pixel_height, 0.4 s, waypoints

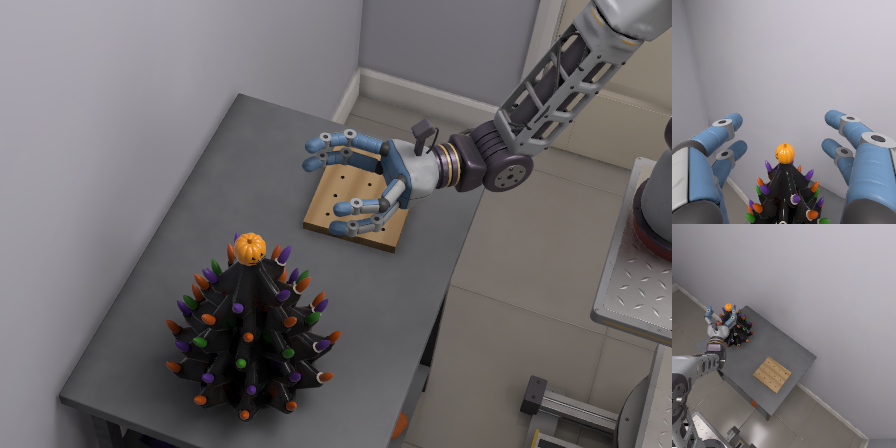R 39 1130 930, -94 -9 -33, -33 0 94, 92, tips 18 -54 147, 18 54 147, -18 54 146, -18 -54 147. Camera 1545, 4 79 61, 100 -4 0

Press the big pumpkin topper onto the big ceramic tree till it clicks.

R331180423t500500500i500500500m500500500r500500500
